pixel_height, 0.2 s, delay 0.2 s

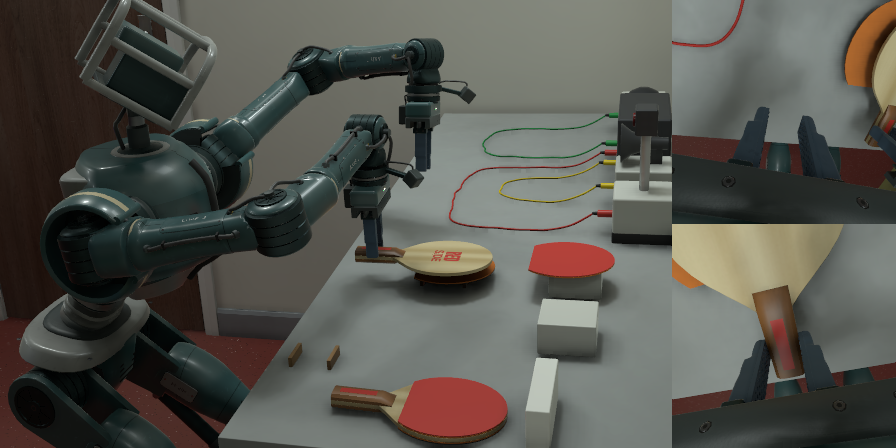R 21 656 1631, 1 100 -2, -25 -1 -97, 30. L 127 574 1835, -6 98 -18, -26 -19 -95, 30. Base. Camera 723, -3 35 94, 100 7 0

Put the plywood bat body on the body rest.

R378243062500495500470 L422163148
